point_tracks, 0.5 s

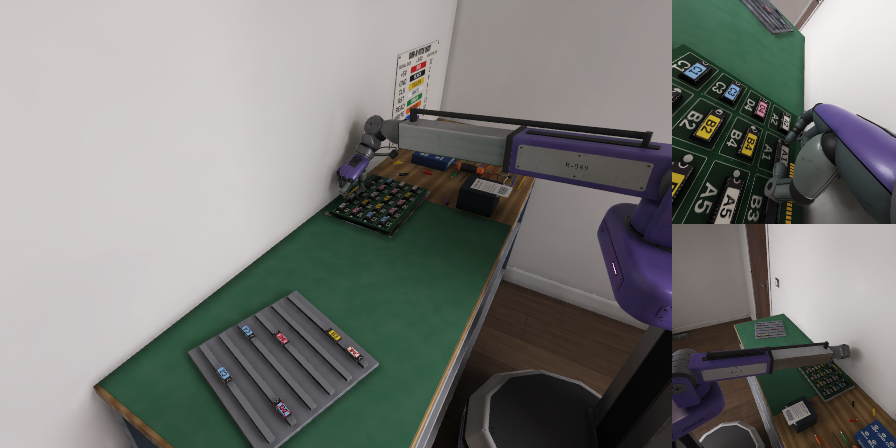R 52 -86 1262, -5 83 56, -71 37 -60, 12, tips 17 25 105, 17 70 106, 7 33 70, -8 29 64, -17 31 57. Base. Camera 654, 2 -83 -55
0: (353.8, 162.4, 1.195)
1: (354.4, 194.7, 1.271)
2: (347.6, 197.9, 1.252)
3: (0.017, 0.025, 0.105)
4: (0.017, 0.070, 0.106)
5: (0.007, 0.033, 0.070)
6: (-0.008, 0.029, 0.064)
7: (-0.017, 0.031, 0.057)
base: (0.000, 0.000, 0.000)

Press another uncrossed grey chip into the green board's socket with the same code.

0: (353.9, 167.1, 1.203)
1: (353.2, 199.5, 1.277)
2: (349.0, 201.5, 1.265)
3: (0.017, 0.040, 0.099)
4: (0.020, 0.055, 0.099)
6: (-0.008, 0.029, 0.063)
7: (-0.016, 0.031, 0.058)
